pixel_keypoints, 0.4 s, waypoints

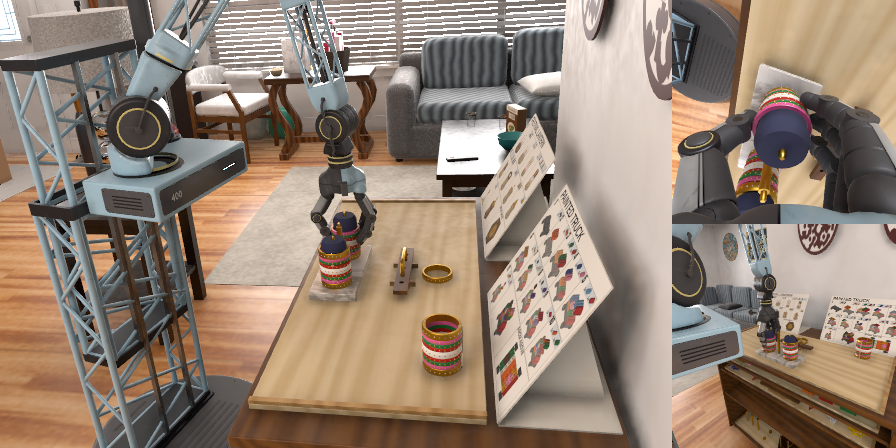R 26 20 1531, 8 91 40, 99 -11 4, 66, tips 0 -47 175, 30 29 178, 0 43 178, -30 31 178. Base. Camera 723, -7 -91 -40

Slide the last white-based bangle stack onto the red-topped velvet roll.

R506444501490515500527509500t500498500i500501500m500502500r500502500 B500500500
